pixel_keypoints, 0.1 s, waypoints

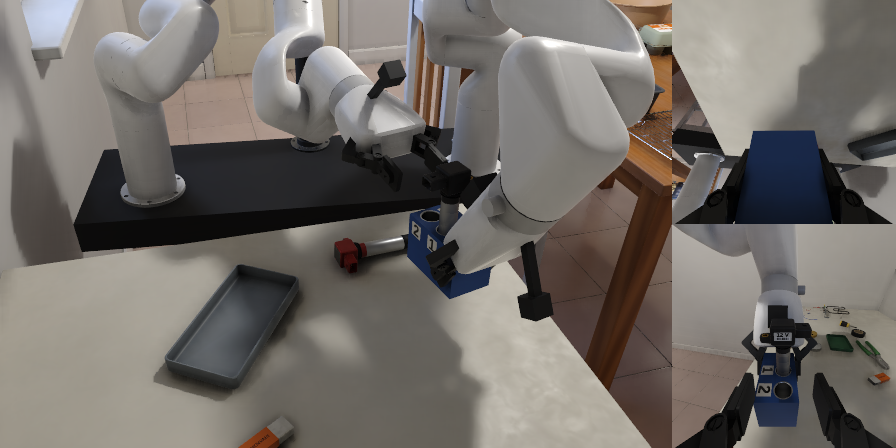R 101 -73 785, 44 64 -63, -90 26 -36, 60. L 161 47 749, -21 47 86, -90 25 -35, 60. Camera 575, -1 -82 -57

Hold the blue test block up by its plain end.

R534342499602406500551427499 L671485500604564502650540498
